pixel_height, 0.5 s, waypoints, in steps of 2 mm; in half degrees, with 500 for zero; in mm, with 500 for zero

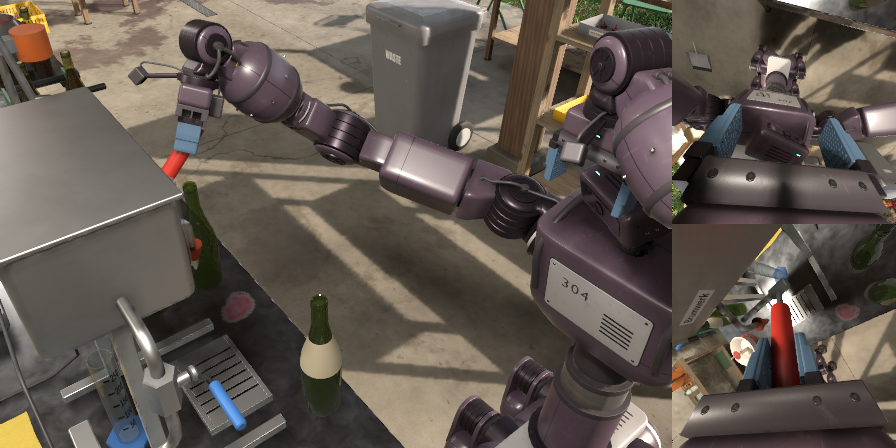R -262 520 877, -25 88 -40, -20 36 91, 28. L 337 444 637, 0 100 0, -59 0 81, 94. Camera 1913, 0 62 78, 100 0 0

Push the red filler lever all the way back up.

R181141701506502496472 L588186734500500500500
